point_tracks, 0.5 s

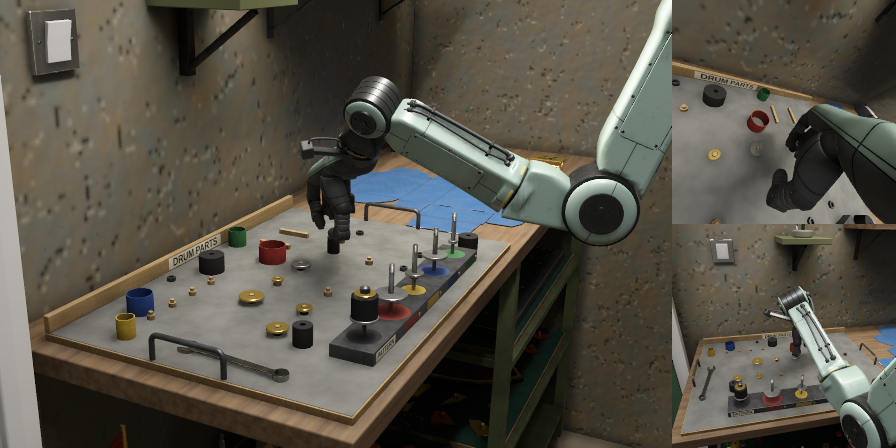R -12 18 1352, -1 95 31, -36 -30 88, 25, tips 22 25 129, 22 87 131, 8 52 89, -13 48 79. Base. Camera 514, 1 -95 -31
0: (328.3, 162.4, 1.314)
1: (332.4, 238.0, 1.332)
2: (322.6, 229.5, 1.372)
3: (0.022, 0.025, 0.129)
4: (0.022, 0.087, 0.131)
5: (0.008, 0.052, 0.089)
6: (-0.013, 0.048, 0.079)
base: (0.000, 0.000, 0.000)

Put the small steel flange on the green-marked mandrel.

0: (303.4, 175.4, 1.330)
1: (303.6, 250.3, 1.346)
2: (302.6, 240.9, 1.389)
4: (0.022, 0.088, 0.131)
